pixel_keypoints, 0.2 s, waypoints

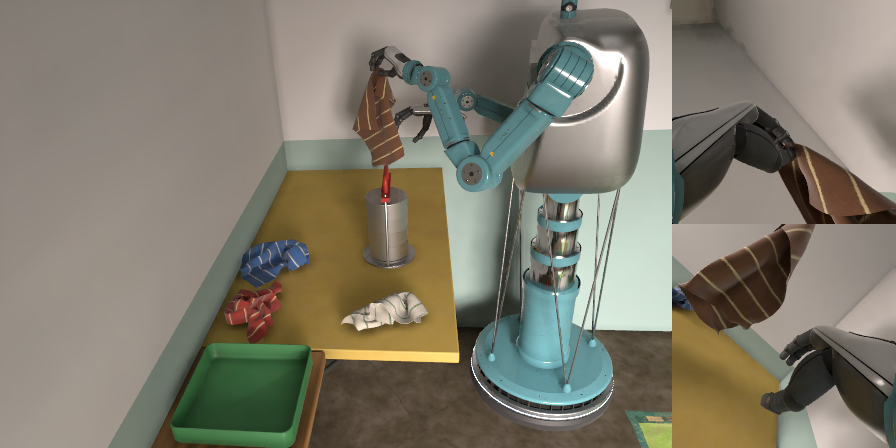R 237 -305 1876, -50 74 44, -86 -46 -21, 60, tips 15 9 124, 21 84 125, 4 84 125. L 121 -450 1630, -54 17 82, 40 91 8, 0, tips 16 -42 122, 21 -56 124, 4 -57 124. Base. Camera 865, -8 -87 -48

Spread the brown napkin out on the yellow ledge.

R589320501579373500559355500t500500500i500500500m500501500 L566244500542277500538263500t500495499i500505498m500502499 B500500500
